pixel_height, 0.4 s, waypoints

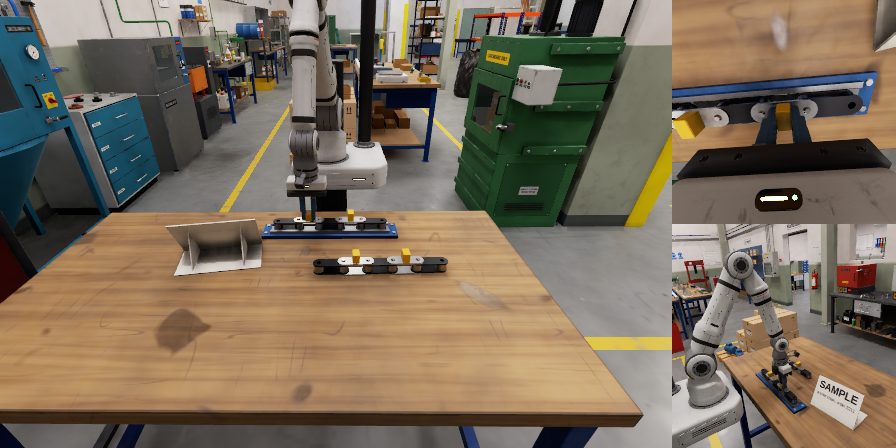R -88 489 874, 0 100 0, -100 0 1, 17. Base. Camera 551, -1 51 86, 100 1 0

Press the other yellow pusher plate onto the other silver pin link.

R308213068500500500483 B500500500
